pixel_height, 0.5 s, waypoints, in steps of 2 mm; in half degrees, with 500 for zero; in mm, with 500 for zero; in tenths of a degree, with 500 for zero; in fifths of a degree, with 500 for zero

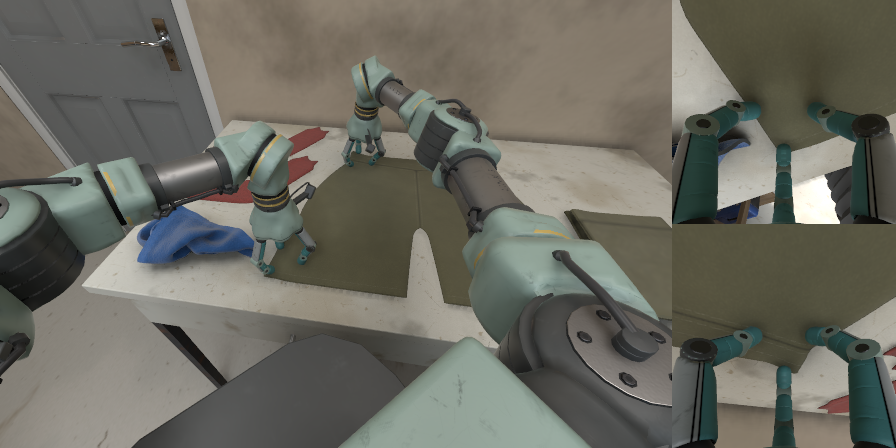R 72 458 729, -2 98 21, -91 -10 39, 51, tips 0 -34 147, 29 17 147, -28 16 147. L -107 461 364, 0 100 0, 99 0 -16, 55, tips 0 36 147, 31 -18 147, -31 -18 147. Base. Head -35 45. Camera 1258, 0 71 70, 100 0 0

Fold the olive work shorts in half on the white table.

R361158398500500500482t500509500i493496500m509494500 L286257397500500500480t500489500i491505500m508505500 B500500500
